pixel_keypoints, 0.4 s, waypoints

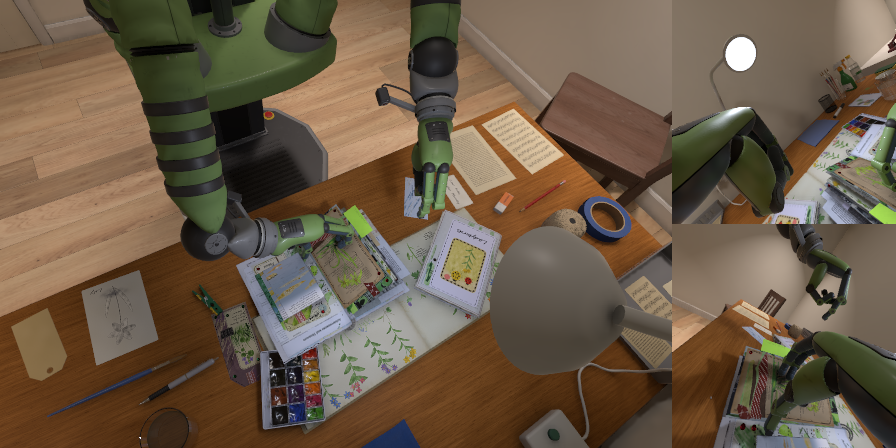R -30 46 757, 29 36 89, 92 -36 -16, 62, tips 15 3 145, 23 79 143, 6 79 143. L 148 -23 655, -2 85 52, -7 -52 85, 0, tips 22 -48 91, 16 -41 144, 7 -34 81. Camera 734, 10 -48 -87

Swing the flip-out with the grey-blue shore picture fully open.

R467481464459536459502517477t500498500i500500500 L595379500t500500500i500500500m500500500
